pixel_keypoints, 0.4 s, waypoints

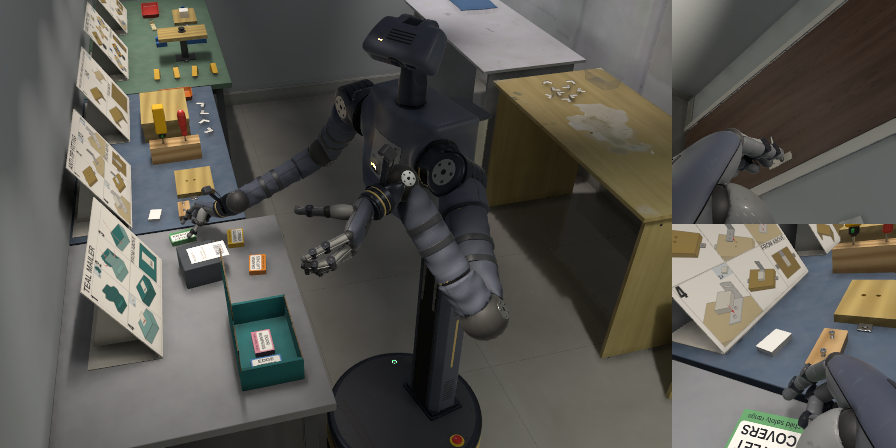R -486 12 2178, -66 74 16, -41 -53 74, 44, tips 15 7 124, 15 87 126, 6 44 74, -10 40 66, -21 39 60. L -56 19 1185, -99 15 -5, -15 -74 65, 96, tips 15 12 123, 21 -106 124, 4 -106 125, -13 -107 122, -28 -104 102. Base. Camera 1327, -1 -81 -59

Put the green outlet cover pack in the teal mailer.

R370475504351523507347509503t500500500i500500500m500500500r500500500l500500500 L534499500464479500471552500 B500500500
